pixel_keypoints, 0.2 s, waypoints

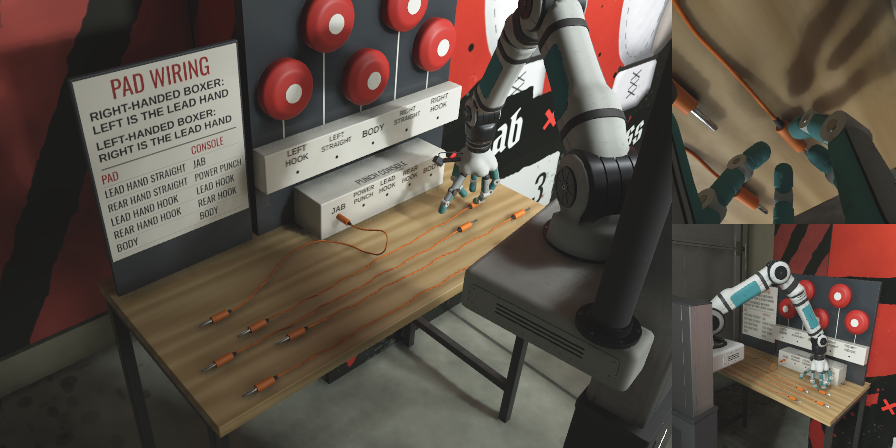R 356 -77 1717, 4 76 65, 75 -45 49, 104, tips 0 -119 127, 19 -6 147, 18 25 147, -18 24 147, -19 -6 146. Base. Camera 942, 1 -83 -56

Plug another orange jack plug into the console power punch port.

R635409510614482503646454508t500500500i500501500m500500500r500500500l500500500 B500500500
